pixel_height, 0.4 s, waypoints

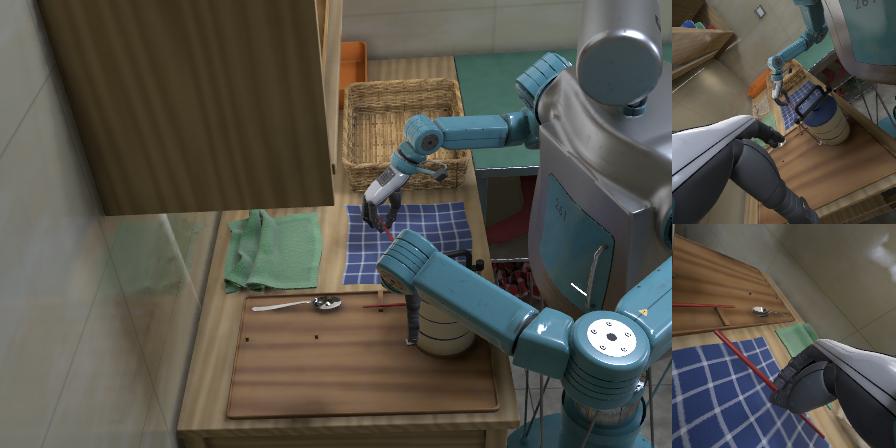R 20 1156 1416, 0 100 -1, -94 0 -35, 3, tips 15 38 125, 21 56 125, 4 56 125. L 41 947 944, 0 100 0, 16 0 -99, 96, tips 15 12 123, 21 -104 125, 4 -106 125. Base. Camera 1221, -5 63 78, 100 7 0

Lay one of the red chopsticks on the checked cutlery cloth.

R380225044501529501497t501508498i499494498m500498499 L405308274500499500500t500500500i500499500m500501500 B500500500
